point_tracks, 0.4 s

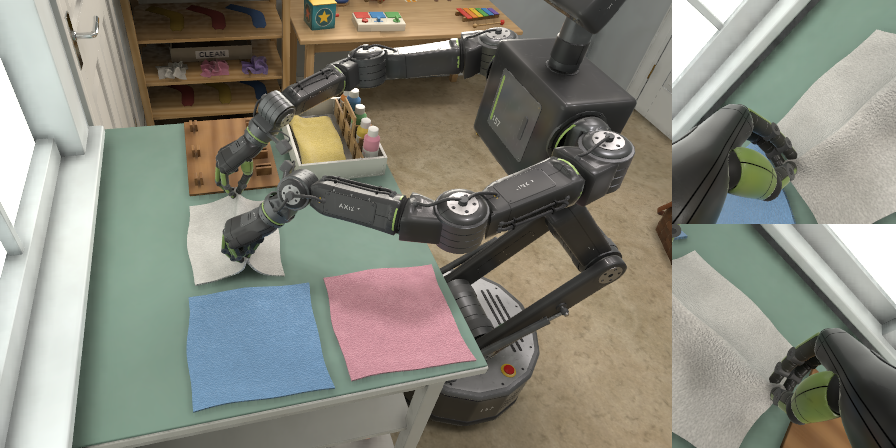R -238 -81 1235, -9 71 70, -91 22 -35, 0, tips 17 42 123, 24 56 125, 5 54 124, -10 43 56, -22 42 51. L -192 64 1089, -9 72 69, 99 1 12, 0, tips 17 -43 122, 23 -58 125, 5 -54 124, -10 -43 56, -22 -42 51. Base. Camera 1682, 7 -71 -70
0: (233.0, 148.4, 1.151)
1: (239.3, 188.3, 1.238)
2: (231.1, 190.0, 1.231)
3: (0.017, 0.042, 0.123)
4: (0.024, 0.056, 0.125)
5: (0.005, 0.054, 0.124)
6: (-0.010, 0.043, 0.056)
7: (-0.022, 0.042, 0.051)
10: (242.1, 211.6, 1.006)
11: (248.6, 253.5, 1.090)
12: (239.0, 253.5, 1.088)
13: (0.017, -0.043, 0.122)
14: (0.023, -0.058, 0.125)
15: (0.005, -0.054, 0.124)
16: (-0.010, -0.043, 0.056)
17: (-0.022, -0.042, 0.051)
base: (0.000, 0.000, 0.000)

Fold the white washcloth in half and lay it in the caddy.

0: (232.9, 141.2, 1.138)
1: (239.3, 182.1, 1.225)
2: (231.0, 183.8, 1.218)
3: (0.019, 0.065, 0.112)
4: (0.021, 0.042, 0.119)
5: (0.005, 0.044, 0.119)
10: (242.0, 204.4, 0.993)
11: (248.6, 247.3, 1.077)
12: (238.9, 247.3, 1.075)
13: (0.018, -0.064, 0.112)
14: (0.021, -0.044, 0.120)
15: (0.005, -0.046, 0.119)
16: (-0.010, -0.043, 0.057)
17: (-0.021, -0.042, 0.051)
